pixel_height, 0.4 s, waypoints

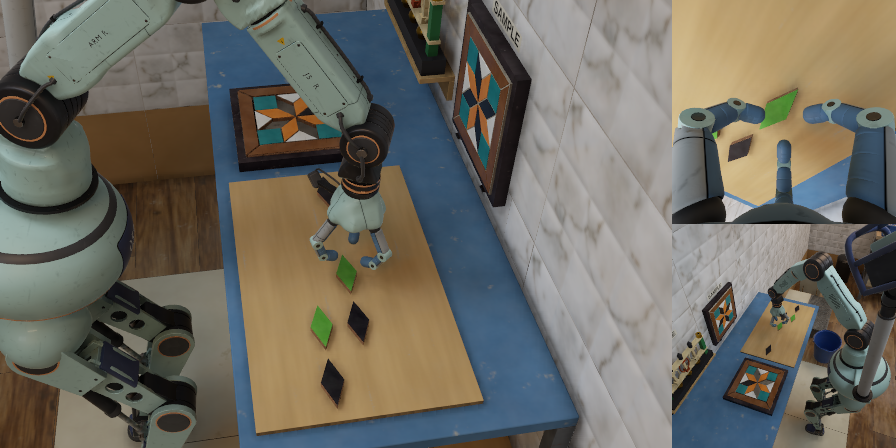R 32 954 929, -8 100 -1, 93 8 35, 46, tips 0 -31 132, 27 15 132, -27 16 133. Base. Camera 1003, 1 69 73, 100 -1 0

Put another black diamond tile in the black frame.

R357297040498516501499t500500500i500499500m500500500 B499500500
